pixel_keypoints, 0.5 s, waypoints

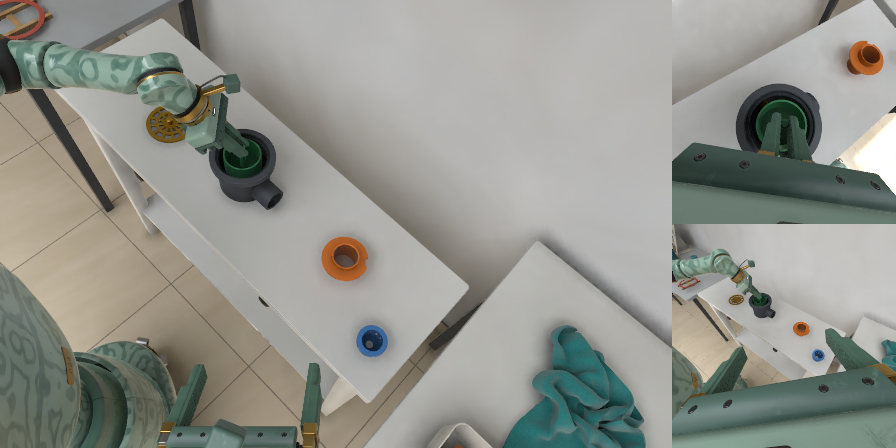R -83 159 504, 6 -51 86, 99 -4 -9, 110. L -184 -148 952, 47 40 79, 0 89 -45, 11. Camera 930, 12 -44 -89

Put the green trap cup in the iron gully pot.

R389881500 L365354545405409543406397538
